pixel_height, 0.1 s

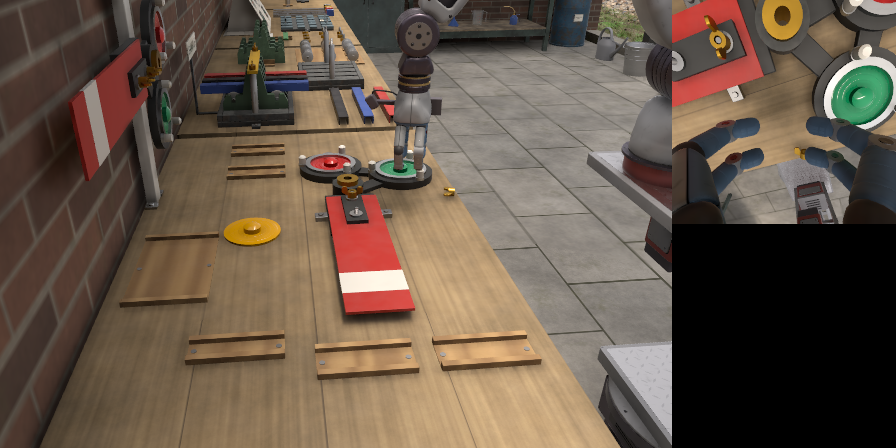R 142 443 1089, 0 100 0, 19 0 98, 45, tips 18 -31 131, 18 30 130, -18 30 131, -18 -30 131. Base. Camera 522, 0 47 88, 100 1 0

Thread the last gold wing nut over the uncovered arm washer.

R429166066500501499501t500500500i500500500m500501500r500499500 B500500500
